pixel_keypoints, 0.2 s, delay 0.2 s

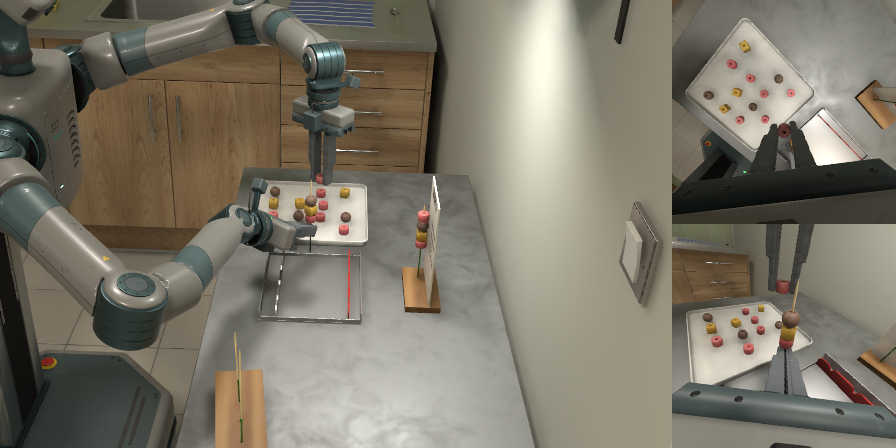R -58 13 1810, 55 2 84, 78 34 -52, 2. L -31 -102 1812, -3 86 51, 79 33 -52, 21. Base. Camera 1005, 3 -86 -51

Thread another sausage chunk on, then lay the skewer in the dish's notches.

R438507500470507499475511501 L480334464486417466473410465 B500500500
